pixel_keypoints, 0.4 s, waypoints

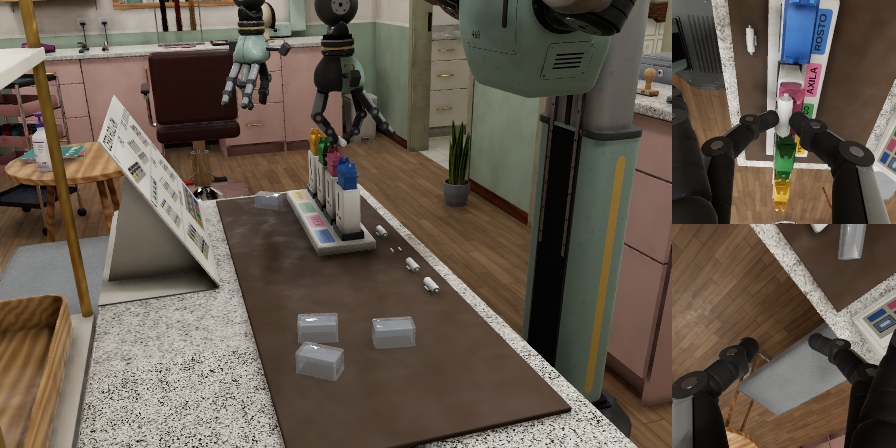R -185 -288 1429, 2 93 36, -35 35 -87, 45, tips 0 -32 145, 23 99 132, 0 30 147, -23 103 129. L 9 -168 1162, 4 93 37, -97 12 -21, 8, tips 0 14 145, 23 -92 138, 0 -12 147, -23 -91 137. Base. Camera 1231, -3 -93 -37

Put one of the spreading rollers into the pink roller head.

R416234500427310502412317498t500500500i500505496m500500500r500500500 L497269510493366510503365509t500496498i500495496m500507497 B500500500
